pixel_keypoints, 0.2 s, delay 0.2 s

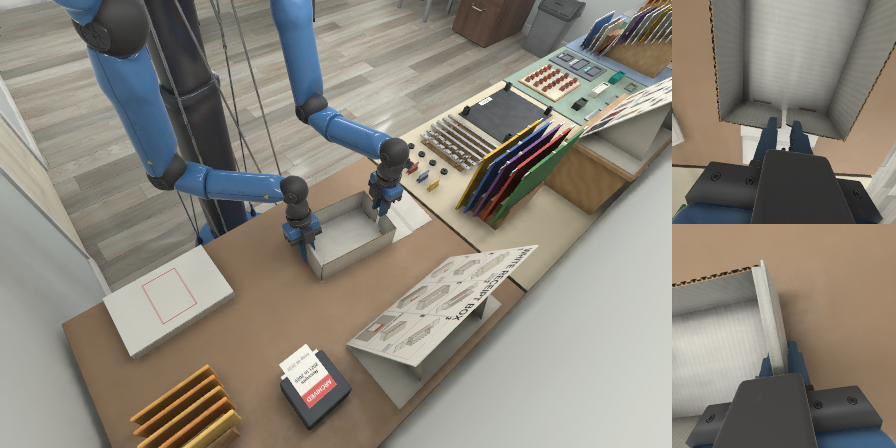R -83 89 1030, 11 77 62, -85 40 -35, 15. L 133 -47 1068, -6 59 81, -53 -70 48, 21. Base. Camera 914, 7 -58 -81

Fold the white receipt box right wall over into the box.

R463502515474546511467552514 L551437503538469505548485502 B500500500
